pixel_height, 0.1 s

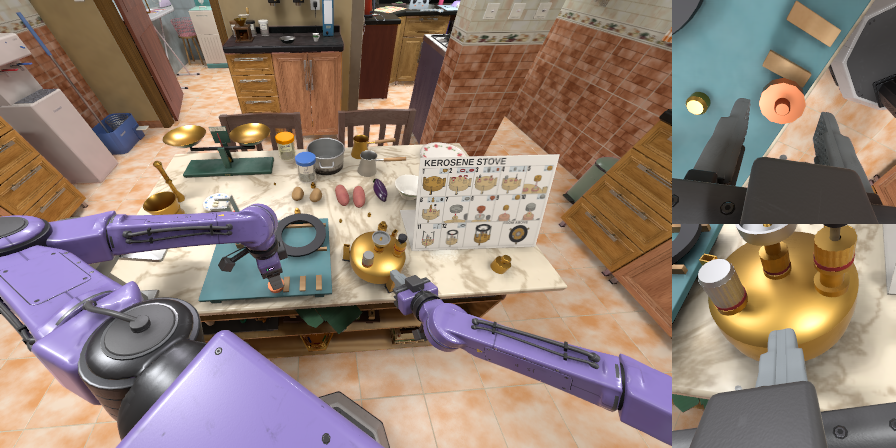R 166 608 337, -28 49 82, 94 -1 33, 0. L -167 589 330, 0 100 0, 39 0 -92, 54. Base. Head 31 49. Camera 702, 0 75 66, 100 0 0

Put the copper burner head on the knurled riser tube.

R394275090499500500500 L272275106500497500500 B500500500 E499500
